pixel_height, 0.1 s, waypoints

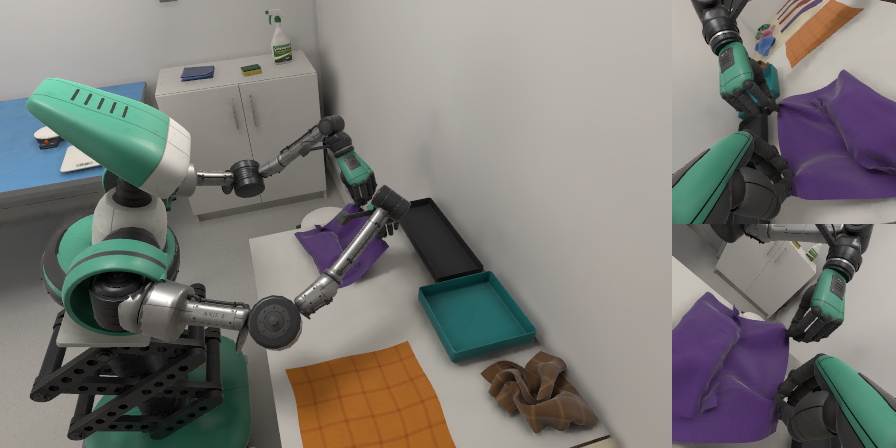R 75 710 830, 12 99 9, -16 -7 98, 0, tips 16 50 120, 23 58 126, 4 52 123, -12 51 122, -27 53 109. L 21 710 982, 12 99 4, -48 2 88, 0, tips 16 -49 120, 20 -59 125, 5 -53 122, -12 -53 121, -28 -55 109. Base. Camera 802, -3 63 78, 100 5 0

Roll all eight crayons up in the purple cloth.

R372231111502500494500t502514493i497486494m500498499r500500500l500501500 L349197111502500495500t503486493i499516494m499501499r500500500l500499500
